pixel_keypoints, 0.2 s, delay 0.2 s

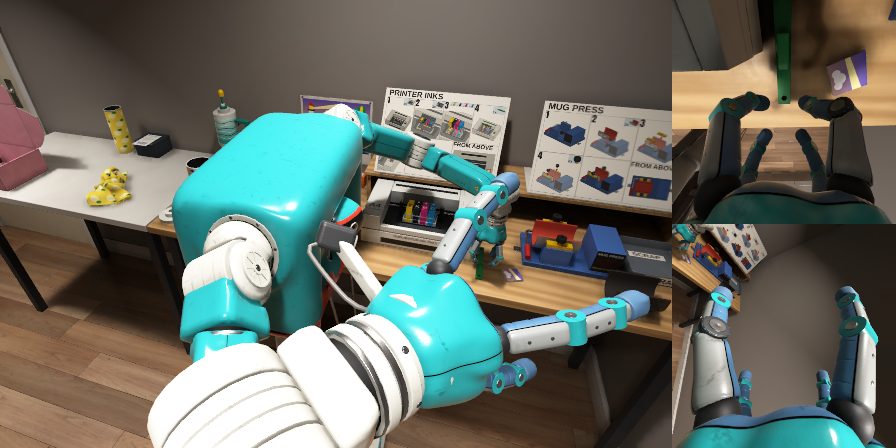R 130 43 296, 80 -27 53, 57 7 -82, 126, tips 0 -73 123, 72 0 123, 0 72 123, -72 0 123. L 430 95 1173, 1 81 59, 90 -26 34, 46, tips 0 30 123, 29 0 123, 0 -29 123, -29 0 123. Base. Camera 1665, -1 -81 -58

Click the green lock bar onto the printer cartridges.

R558694501599562500791621500t500500500i500500500 L653511521654553521634565518t500500499i500500500m500500500r500500500 B500500500
